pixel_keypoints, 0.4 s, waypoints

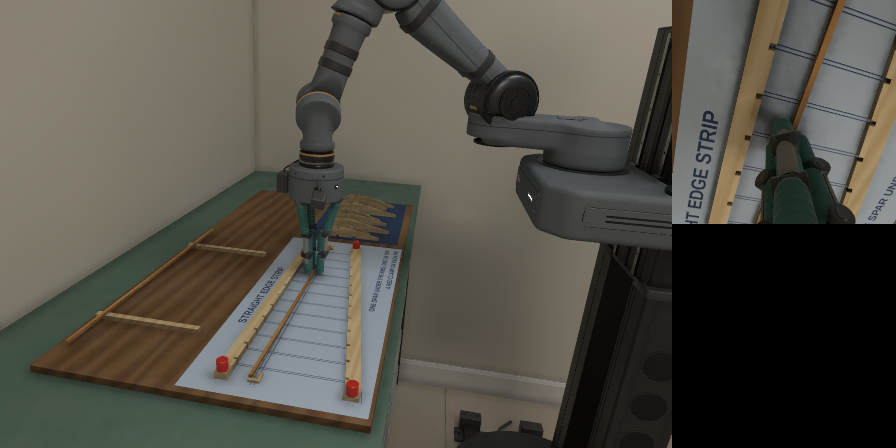R -44 80 940, -4 94 33, 67 -22 71, 10. Base. Camera 1224, 4 -94 -34

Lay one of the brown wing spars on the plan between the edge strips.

R479475504473565507482559503
